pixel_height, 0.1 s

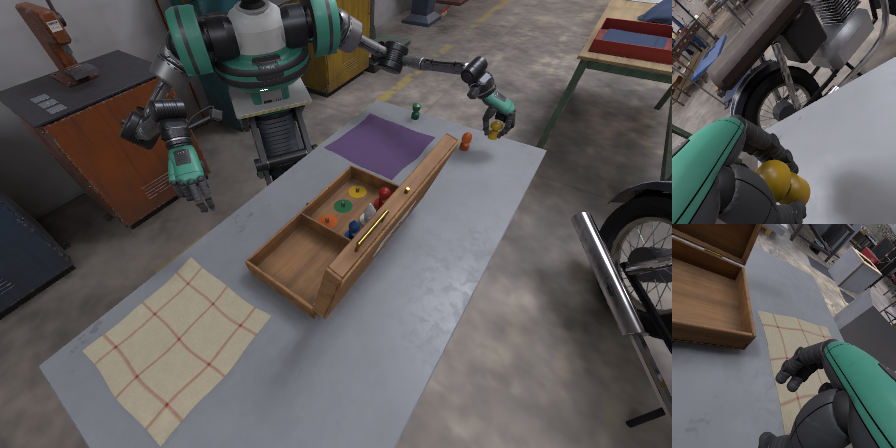R -355 533 566, 4 100 -8, 34 -9 -94, 50, tips 15 14 124, 24 80 125, 6 80 125, -10 40 66, -22 39 60. L 511 611 921, 9 100 -4, -90 10 43, 24, tips 15 -21 124, 23 -59 125, 6 -61 125, -10 -41 58, -21 -41 52. Base. Camera 681, -4 75 66, 100 5 0

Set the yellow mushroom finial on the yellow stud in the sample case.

R207198148500500500501t500500500i500500500m500500500r500500500l500500500 L482133082499509501485t502481496i498509497m500508497r500500499l500499499 B500500500
